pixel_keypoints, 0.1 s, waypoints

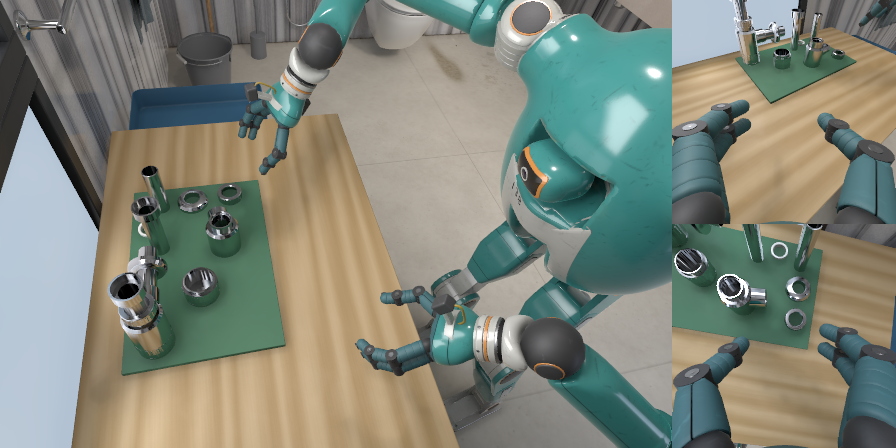R -154 -145 858, -55 62 56, -42 -78 46, 78, tips 0 -48 145, 12 47 146, -12 47 146. L 65 149 665, -85 -1 53, 39 -69 61, 75, tips 0 47 145, 12 -46 146, -12 -46 146. Base. Camera 1508, 7 -63 -77

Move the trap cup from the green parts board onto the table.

R450314500430415498412359502t500500500i500500500m500500500 L621664499552607502530689498t500500500i500500500m500500500 B498458569
